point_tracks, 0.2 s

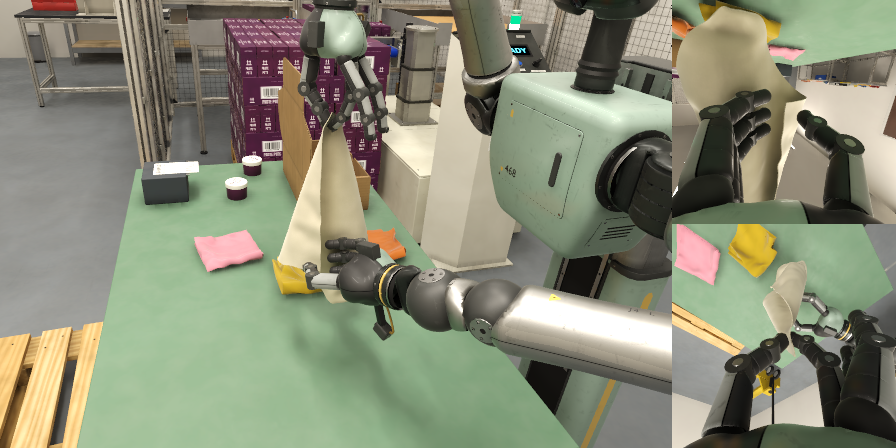R -12 -156 715, -7 90 44, 89 25 -38, 0, tips 0 -3 144, 23 78 145, 0 9 149, -23 78 145. L -19 63 780, -62 -13 78, -77 28 -57, 30, tips 0 25 145, 23 -23 147, 0 -23 147, -23 -23 147. Base. Camera 587, 4 -88 -48
0: (332.3, 28.2, 0.662)
1: (321.0, 115.0, 0.719)
2: (333.1, 117.3, 0.711)
3: (0.000, -0.003, 0.144)
4: (0.023, 0.078, 0.145)
5: (0.000, 0.009, 0.149)
6: (-0.023, 0.078, 0.145)
10: (374.1, 278.9, 0.686)
11: (310.4, 267.9, 0.766)
12: (335.1, 257.6, 0.794)
13: (0.000, 0.025, 0.145)
14: (0.023, -0.023, 0.147)
15: (0.000, -0.023, 0.147)
16: (-0.023, -0.023, 0.147)
base: (0.000, 0.000, 0.000)

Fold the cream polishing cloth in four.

0: (332.5, 28.1, 0.662)
1: (321.2, 114.9, 0.719)
2: (333.3, 117.3, 0.711)
3: (0.000, 0.023, 0.128)
4: (0.023, 0.078, 0.146)
5: (0.000, -0.036, 0.115)
6: (-0.023, 0.077, 0.145)
10: (372.3, 277.1, 0.695)
11: (307.6, 265.5, 0.771)
12: (331.5, 254.9, 0.800)
13: (0.000, 0.024, 0.145)
14: (0.023, -0.024, 0.147)
16: (-0.023, -0.022, 0.147)
